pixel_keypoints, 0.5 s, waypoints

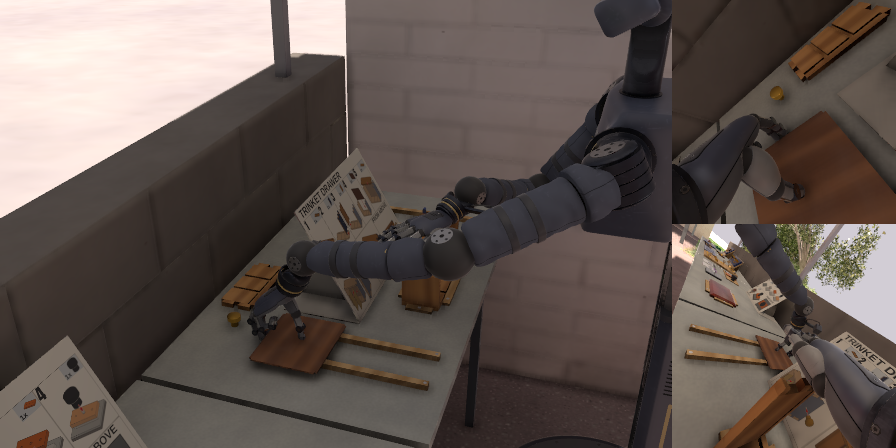R 177 93 1632, -34 93 16, -75 -17 -63, 28, tips 55 104 74, 26 141 100, 4 154 102, -18 144 97, -40 122 85. L -120 240 1577, 18 90 39, 92 -1 -40, 80, tips 15 0 124, 24 -94 125, 6 -94 125, -10 -40 66, -21 -39 60. Base. Camera 946, -3 -89 -45

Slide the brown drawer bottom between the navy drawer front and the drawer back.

R595486500585561501568557498t501500500i500503496r500500500l500500500 L464599484495673486456669484t500500500i500500500m500500500r500500501l500500500
